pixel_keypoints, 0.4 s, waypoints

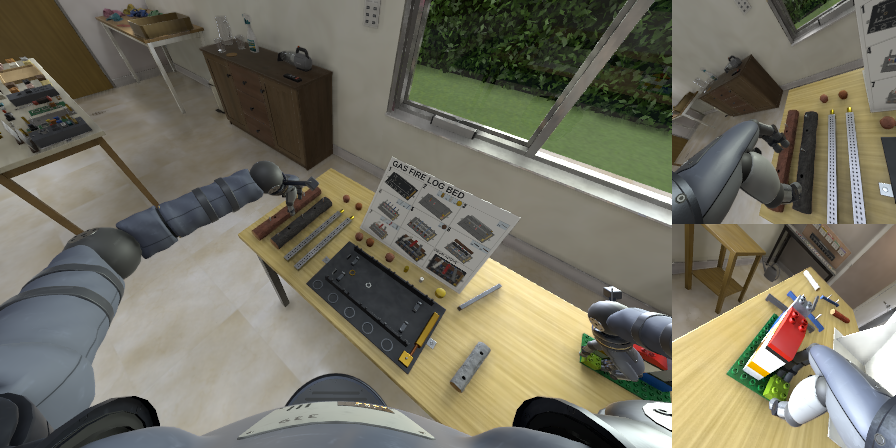R 710 371 646, 1 63 77, 80 46 -39, 30, tips 16 23 124, 23 68 126, 8 68 125, -10 42 56, -22 42 51. L -131 -65 751, 0 62 78, -11 78 -62, 54, tips 15 -12 124, 24 -81 126, 6 -81 125, -10 -40 66, -21 -39 60. Base. Head 0 52. Camera 767, 0 -62 -78

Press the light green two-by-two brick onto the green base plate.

R814686452750687467785716450t499488500i500514500m499514500r500499506l500499504 L452424500454483496461454504t500500500i500499500m500500500r500500499l501499500 B500500500
